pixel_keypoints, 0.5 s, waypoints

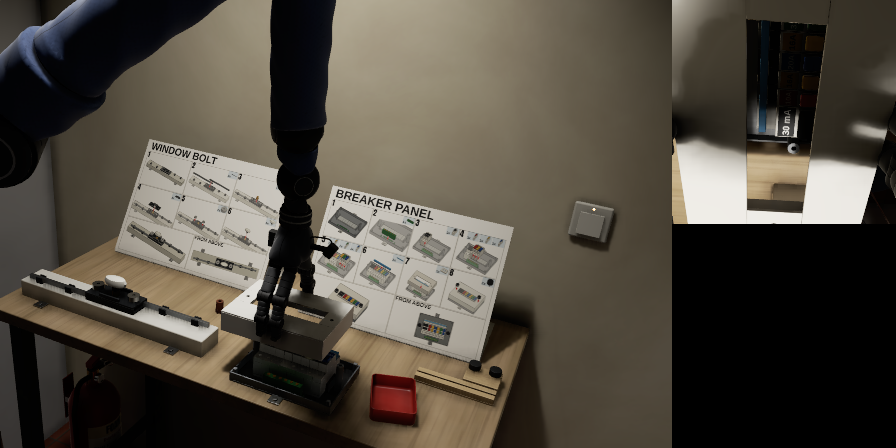R -91 162 1342, -9 91 40, -39 33 -86, 147, tips 0 -89 178, 15 80 179, -15 80 179. Base. Camera 829, 9 -91 -40

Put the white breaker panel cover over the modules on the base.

R465585493477642489443697498t500513504i500489503m500488503 B500500500
